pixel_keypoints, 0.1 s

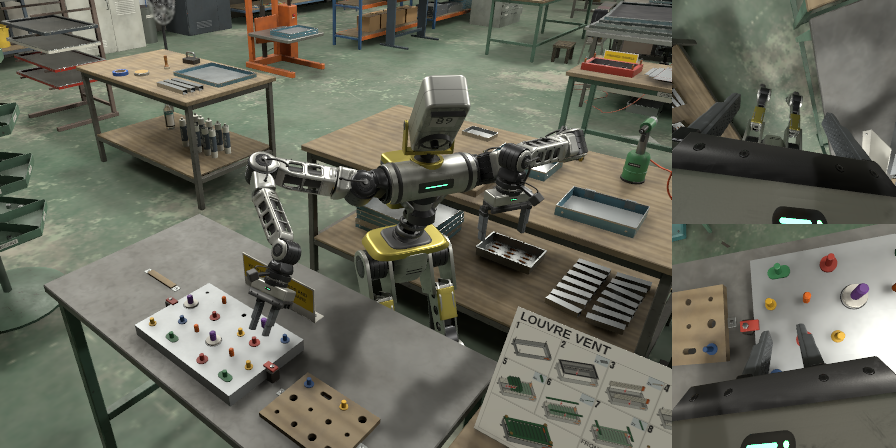R -196 269 1433, -33 94 0, -82 -28 49, 34. L 432 20 1448, 0 87 50, -94 17 -29, 110. Base. Camera 1051, 0 -87 -50

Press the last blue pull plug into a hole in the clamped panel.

R451599483445673482429662480 L670449500
